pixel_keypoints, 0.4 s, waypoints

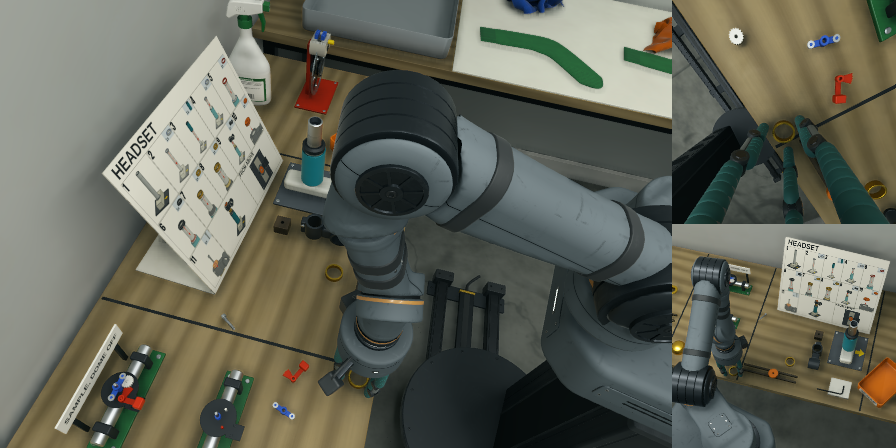R 40 257 772, -8 59 81, -100 -6 -6, 48. Base. Camera 792, 8 -58 -81

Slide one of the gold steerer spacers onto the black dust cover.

R531687510541726508503723508 B500500500
